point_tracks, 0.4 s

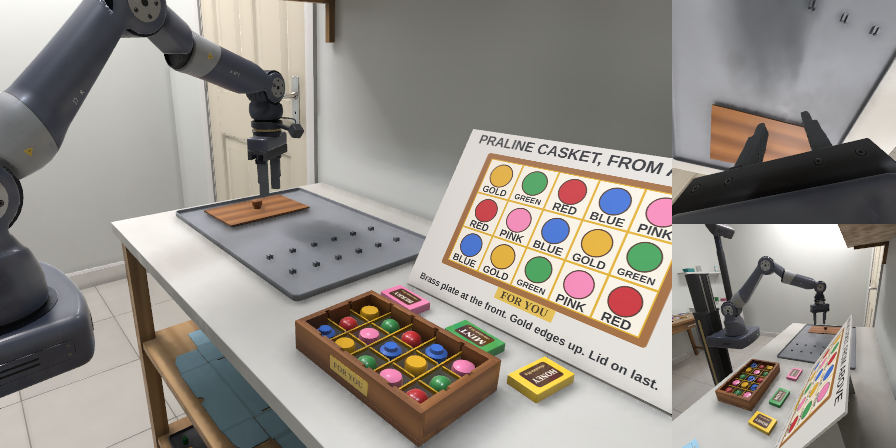R -153 -86 1097, 0 94 34, -31 32 -90, 50. Base. Camera 393, 1 -94 -34
0: (266.5, 134.0, 1.056)
1: (275.5, 182.3, 1.128)
2: (262.5, 189.9, 1.065)
base: (0.000, 0.000, 0.000)

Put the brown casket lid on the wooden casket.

0: (254.2, 128.4, 1.132)
1: (265.5, 174.0, 1.203)
2: (248.3, 180.4, 1.145)
